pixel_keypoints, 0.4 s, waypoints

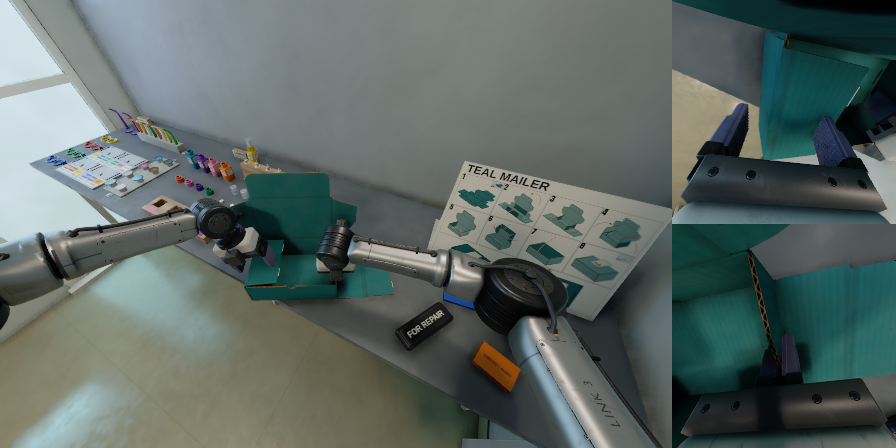R -1 129 647, -1 47 88, 100 -2 2, 2. L -214 101 602, 28 66 70, 96 -21 -18, 80. Head 0 47. Camera 1353, 0 -68 -73

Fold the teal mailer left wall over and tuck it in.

R499546504497568504502568503 L410523530435563548409564515 E501500
